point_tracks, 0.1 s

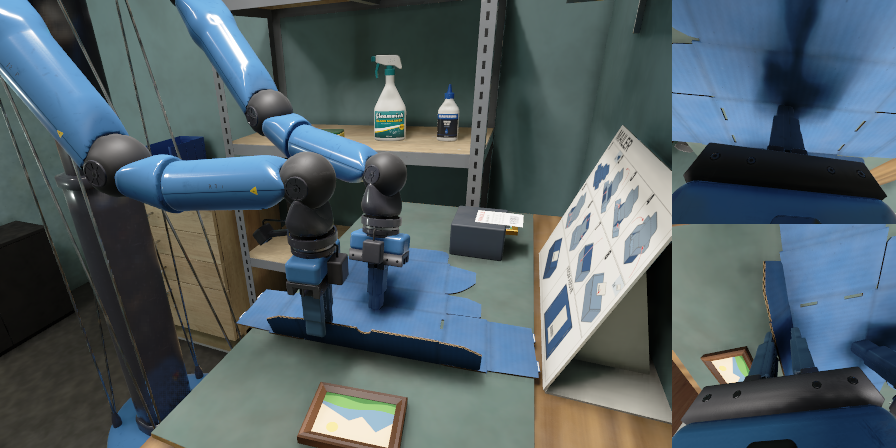R -25 148 622, 6 92 39, 32 -38 87, 22. L 72 136 726, -5 99 16, 91 11 -40, 0. Base. Camera 1320, -5 -92 -39
0: (312.6, 249.9, 0.575)
1: (313.6, 328.7, 0.604)
2: (323.4, 312.5, 0.640)
10: (379.5, 233.3, 0.707)
11: (380.5, 300.5, 0.722)
12: (369.8, 298.4, 0.730)
base: (0.000, 0.000, 0.000)

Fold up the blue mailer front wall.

0: (316.7, 251.6, 0.587)
1: (318.1, 327.9, 0.617)
2: (326.5, 313.6, 0.650)
10: (379.7, 220.3, 0.698)
11: (380.6, 288.7, 0.713)
12: (369.5, 286.7, 0.721)
base: (0.000, 0.000, -0.001)
